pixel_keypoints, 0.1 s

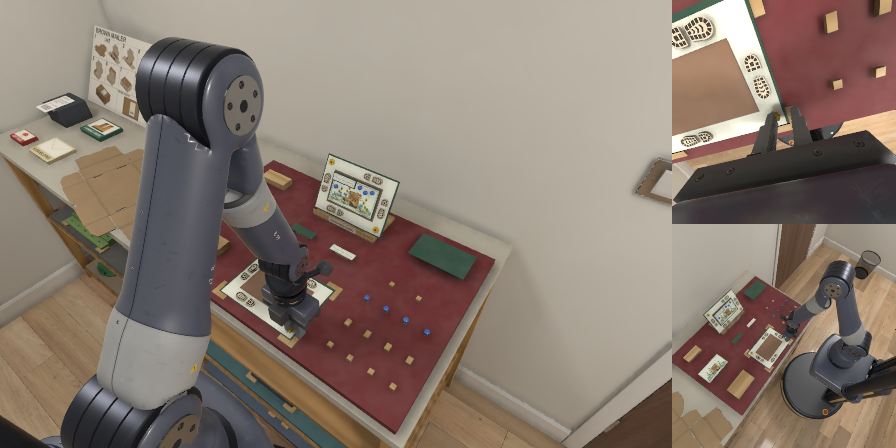R -87 219 819, 1 72 69, 80 41 -43, 22. Base. Camera 764, -1 -72 -69

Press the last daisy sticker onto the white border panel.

R453605504451648503466663503 B500500500
